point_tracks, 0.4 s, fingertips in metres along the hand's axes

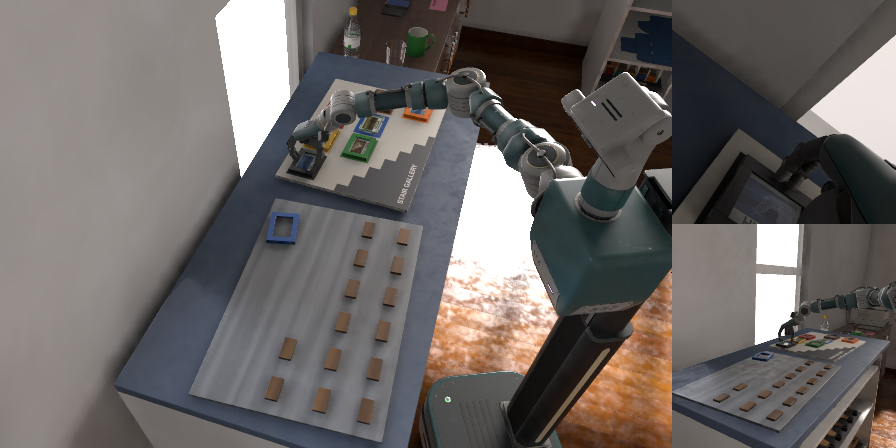R -87 -197 1639, -2 66 75, -94 -27 21, 52, tips 15 14 124, 24 81 125, 7 81 125, -10 40 66, -22 39 60. Base. Camera 1144, 1 -66 -75
0: (304.6, 123.5, 1.549)
1: (316.9, 158.9, 1.631)
2: (294.2, 153.0, 1.646)
3 thumb: (0.015, 0.014, 0.124)
4 index: (0.024, 0.081, 0.125)
5 middle: (0.007, 0.081, 0.125)
6 ring: (-0.010, 0.040, 0.066)
7 little: (-0.022, 0.039, 0.060)
base: (0.000, 0.000, 0.000)

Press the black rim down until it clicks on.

0: (305.1, 128.5, 1.561)
1: (317.9, 163.3, 1.643)
2: (295.0, 157.5, 1.659)
3 thumb: (0.015, 0.013, 0.124)
7 little: (-0.021, 0.039, 0.059)
